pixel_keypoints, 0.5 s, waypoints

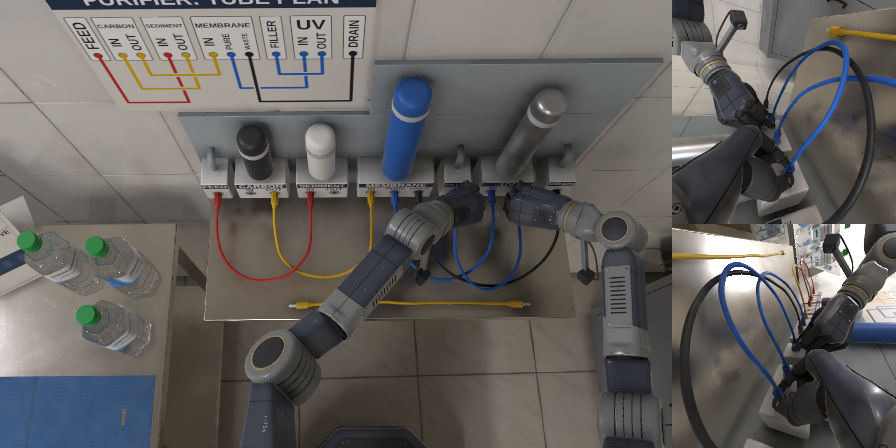R 361 -52 1189, -1 -40 91, -100 1 0, 1, tips 16 36 124, 17 59 126, 7 45 62, -10 43 56, -22 42 51. L 238 -51 1189, 0 -39 92, -100 0 0, 0, tips 13 -37 124, 17 -59 126, 6 -45 63, -10 -43 56, -22 -42 51. Base. Camera 1212, 0 -32 -95

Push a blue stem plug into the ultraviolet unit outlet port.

R697497498687460498672461498t501491499i499508499m500499505r500498504l500499504 L630496497609461498625461498t501509500i499491499m500501505r500502504l500501504
